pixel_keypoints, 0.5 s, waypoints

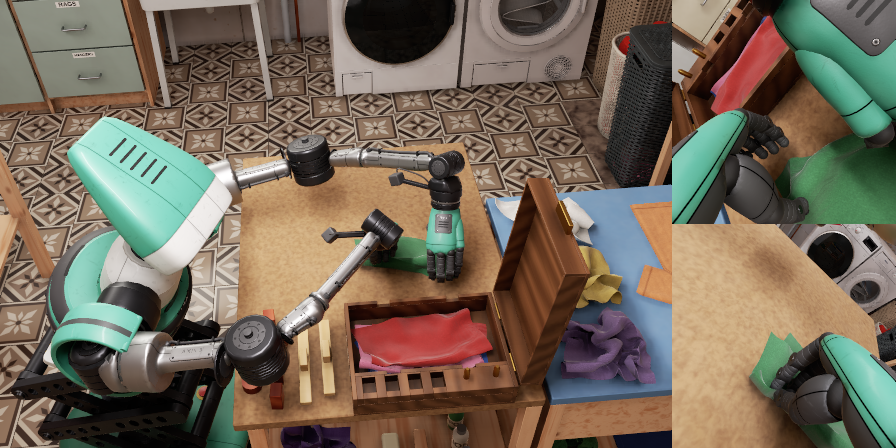R 81 77 1555, 6 71 70, -3 -70 72, 0, tips 14 46 123, 22 56 125, 3 47 124, -12 47 122, -28 49 110. L 216 79 1526, 12 58 80, 13 -81 57, 60, tips 15 -9 124, 21 -84 125, 4 -84 125, -12 -85 122, -27 -86 109. Base. Camera 1171, -4 -72 -70

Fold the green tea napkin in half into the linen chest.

R534492500t503511495i499491496m501497499r500501500l500501500 L598513508599535509597586507t500500500i500500500m500500500r500500500l500500500 B500500500
